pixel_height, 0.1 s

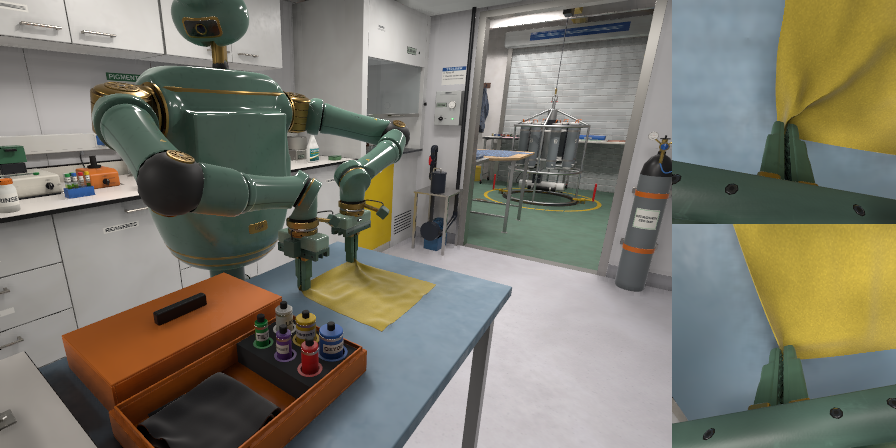R -72 369 762, -1 100 -1, 79 0 -61, 2. L 40 368 919, 0 100 0, -62 0 -78, 3. Base. Camera 391, 0 29 96, 100 0 0

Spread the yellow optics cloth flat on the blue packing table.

R302283020500500500498 L350256021501499500497 B500500500
